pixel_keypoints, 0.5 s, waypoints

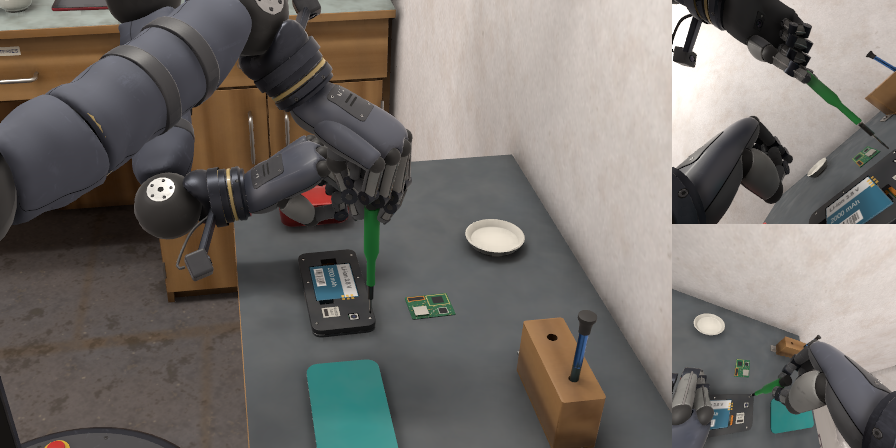R 35 -14 851, 4 84 55, 95 13 -27, 2, tips 16 35 124, 16 59 125, 6 45 63, -10 43 56, -22 42 50. L 36 -23 984, 85 30 43, -50 68 53, 0, tips 21 -44 80, 18 -48 125, 6 -43 74, -10 -40 67, -22 -39 60. Base. Camera 1489, -1 -83 -56

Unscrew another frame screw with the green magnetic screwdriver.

R532311504526478502542483502t503526489i505474488r500499500l500500500 L437416500t500500499i500500500m500500500r500500500l500500500 B500500500
